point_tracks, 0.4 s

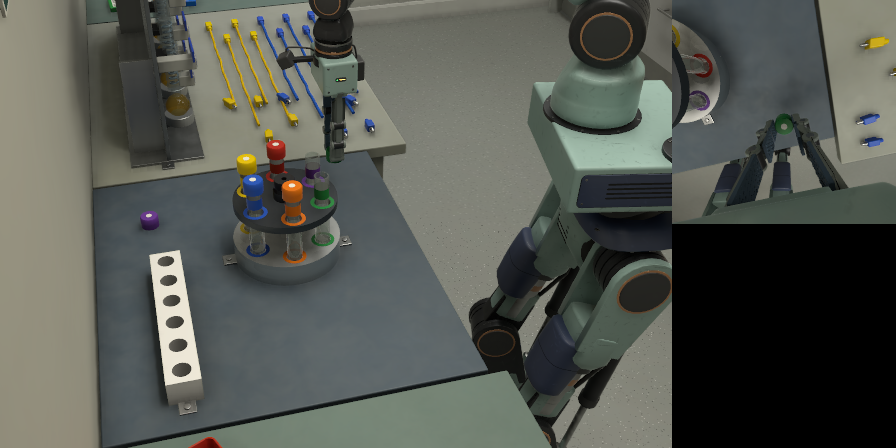R -4 -144 1480, 0 80 59, -26 -57 78, 29. Camera 853, -1 -80 -59
0: (332.7, 83.5, 1.409)
1: (336.5, 150.3, 1.461)
2: (329.6, 136.8, 1.500)

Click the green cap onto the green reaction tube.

0: (330.0, 49.9, 1.319)
1: (332.3, 118.3, 1.383)
2: (329.4, 112.8, 1.398)
